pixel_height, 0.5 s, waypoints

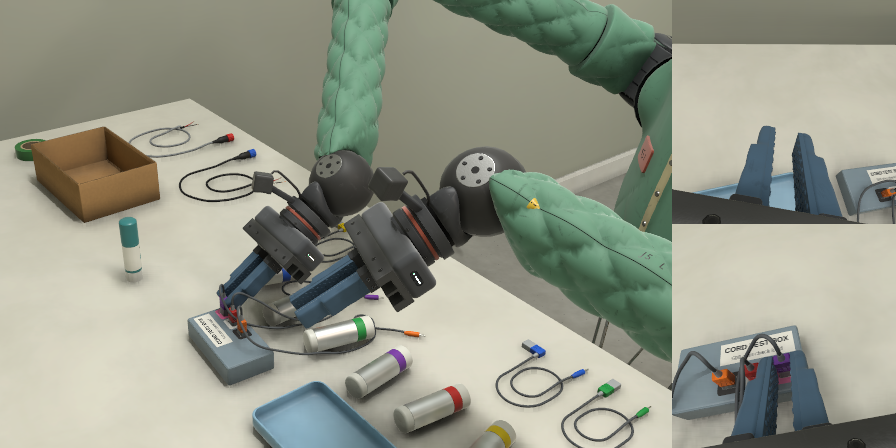R -125 599 868, -68 58 -44, -54 -1 84, 12. L -20 464 655, -83 52 -22, -26 0 97, 16. Camera 651, 1 49 87, 100 -2 0

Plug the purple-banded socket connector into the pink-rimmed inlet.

R231303039501500499488 L306306187
